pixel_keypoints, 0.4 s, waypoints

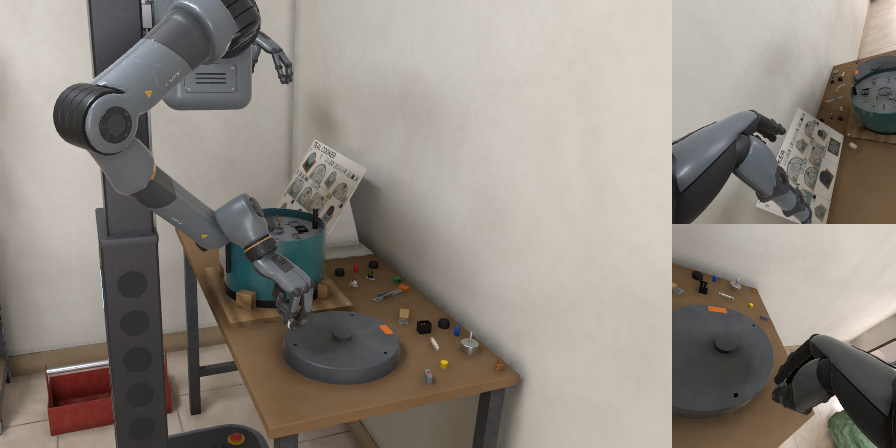R -84 183 1188, -4 94 33, 89 18 -42, 5, tips 17 34 124, 24 55 124, 6 56 125, -13 42 57. L -205 -431 1810, -4 94 32, -95 -14 28, 96, tips 17 13 122, 29 -106 123, 6 -107 125, -18 -107 121. Base. Camera 682, 5 -94 -33

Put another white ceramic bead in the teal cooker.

R472473601466552595475553600t500516495i499494498m500490496r500501500 L430217500 B500500500
